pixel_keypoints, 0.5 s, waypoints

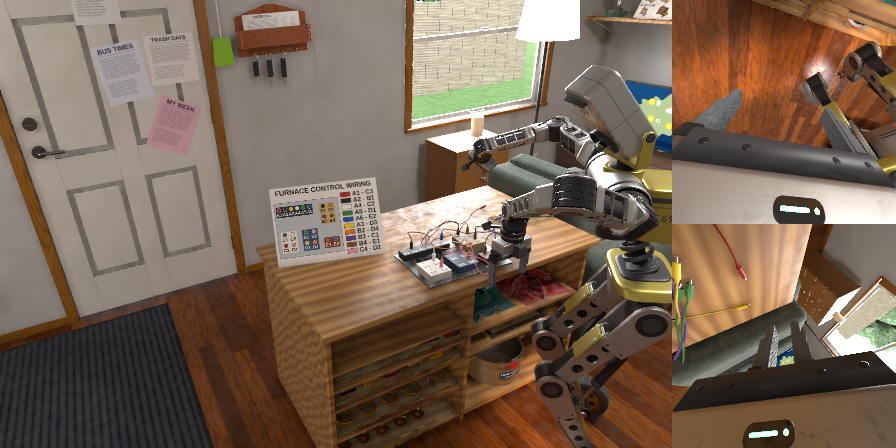R 628 -238 2132, 26 29 92, -68 -63 38, 20. L 509 148 1468, 5 89 45, 88 -25 40, 110. Base. Camera 990, -5 -89 -45

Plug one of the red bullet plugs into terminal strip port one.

R640430537653446528637438538 L674520501 B500500500
